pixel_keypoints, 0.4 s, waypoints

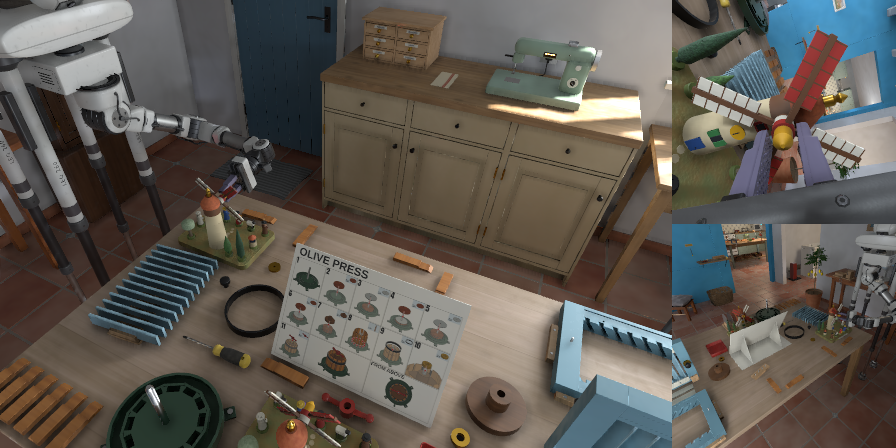R -344 -92 1346, -44 69 -57, -16 -68 -71, 26. Base. Camera 972, 2 -77 -64

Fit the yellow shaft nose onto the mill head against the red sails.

R412414505393456502389443507 B500500500
